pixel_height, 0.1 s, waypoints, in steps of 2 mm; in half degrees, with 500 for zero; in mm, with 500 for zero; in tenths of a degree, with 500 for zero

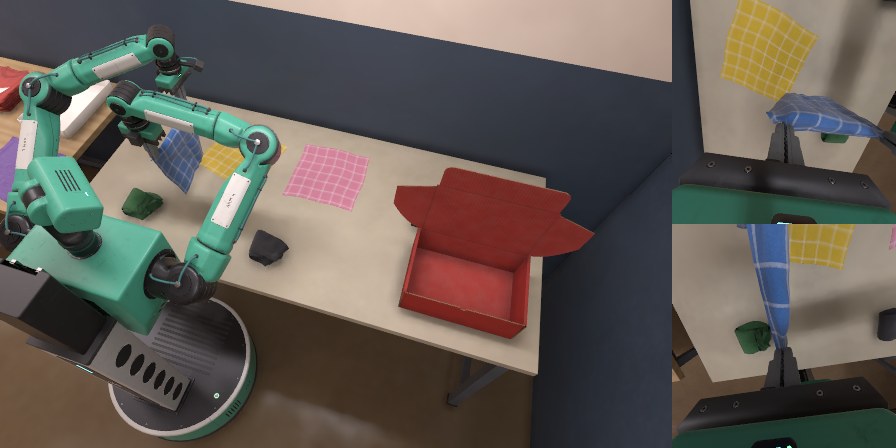R -541 943 855, 0 100 -1, 96 0 -29, 2. L -481 905 1043, -1 100 -1, -30 -1 -95, 2. Base. Camera 2019, 1 84 54, 100 -1 0

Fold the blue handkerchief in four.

R156145543499482494501 L176092561499482493503 B501501500
